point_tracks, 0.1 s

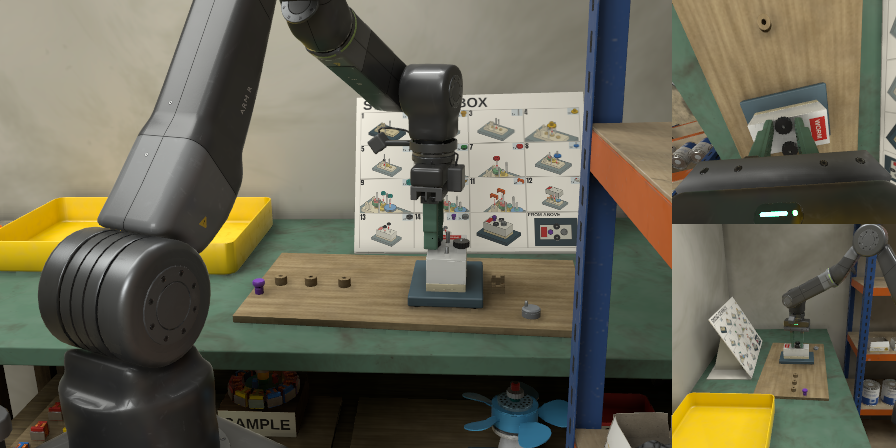R 149 21 1166, 4 96 29, 31 -29 91, 30. Base. Camera 467, -4 -95 -30
0: (432.5, 159.6, 1.131)
1: (429.3, 241.5, 1.143)
2: (435.6, 231.6, 1.188)
base: (0.000, 0.000, 0.000)

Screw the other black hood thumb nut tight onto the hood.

0: (431.8, 160.3, 1.131)
1: (437.7, 241.9, 1.143)
2: (427.1, 232.3, 1.189)
